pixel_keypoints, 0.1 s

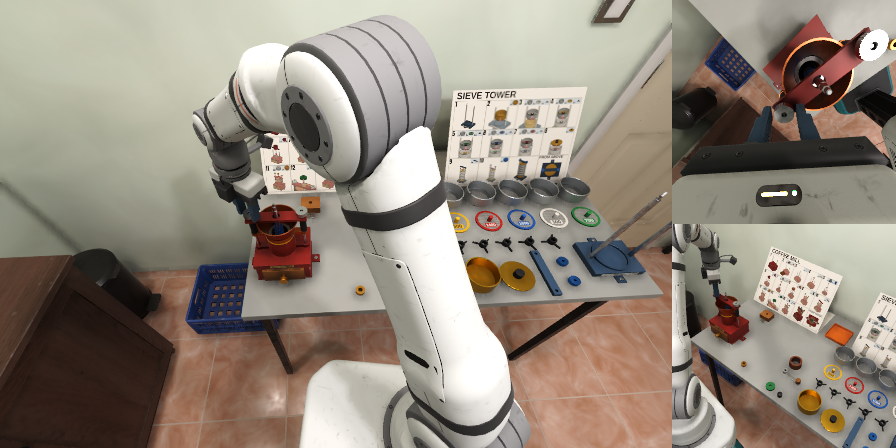R -199 -27 697, 0 63 78, 84 43 -34, 33. Base. Camera 731, 0 -63 -78

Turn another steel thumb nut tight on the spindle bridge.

R399420499401480487424481512 B500500500
